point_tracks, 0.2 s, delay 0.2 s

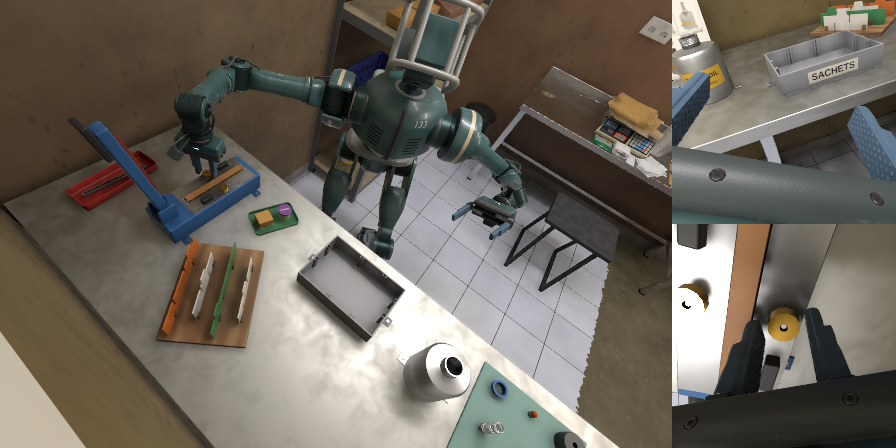R -367 -150 877, -20 55 81, -96 -26 -5, 33. L 392 4 883, -80 43 -41, -59 -44 68, 110. Base. Camera 1585, 19 -56 -81
0: (198.4, 137.1, 0.779)
1: (214.5, 172.6, 0.878)
2: (196.0, 167.6, 0.875)
10: (497.3, 207.2, 0.932)
11: (453.3, 214.8, 0.927)
12: (494.0, 235.0, 0.838)
base: (0.000, 0.000, 0.000)

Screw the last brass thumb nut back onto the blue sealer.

0: (198.4, 136.9, 0.779)
1: (208.2, 171.5, 0.875)
2: (202.2, 168.4, 0.877)
10: (497.3, 207.1, 0.932)
11: (453.3, 214.8, 0.927)
12: (493.9, 234.9, 0.838)
